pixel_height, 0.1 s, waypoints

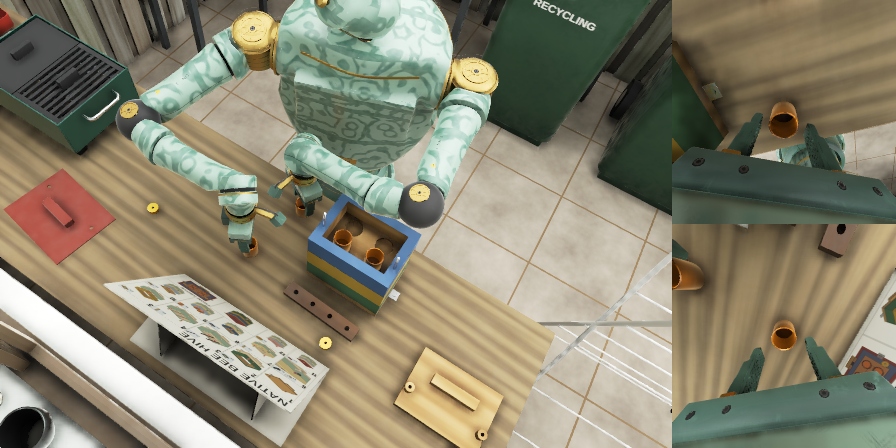R -141 1089 534, 0 100 0, -5 0 -100, 58. L -9 1121 653, 0 100 0, -46 0 89, 58. Base. Camera 1175, 6 88 47, 100 -7 0

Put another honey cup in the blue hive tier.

R246235086500499500500 L303203042499500501500 B499500500
